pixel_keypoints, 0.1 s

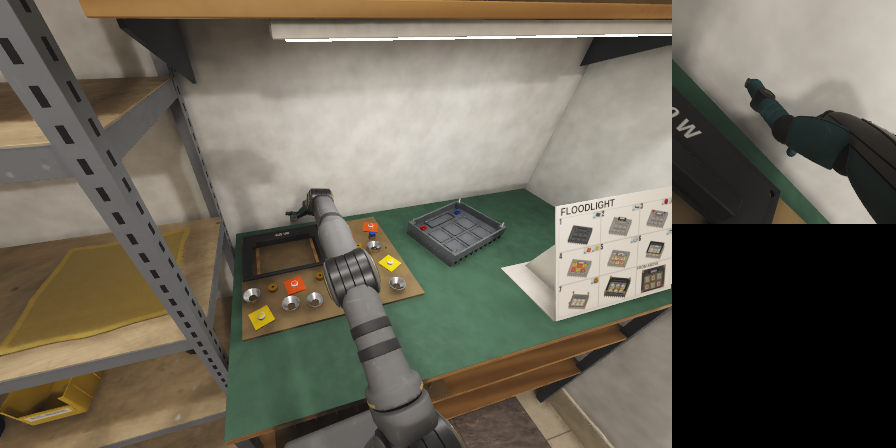R -96 -14 918, -5 67 74, -28 -72 63, 13, tips 83 52 62, 18 81 107, 3 74 105. Base. Camera 619, 0 -79 -62

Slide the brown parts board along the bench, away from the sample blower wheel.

R471461513473504508470492515t500499501i500504498m500499500 B500500500
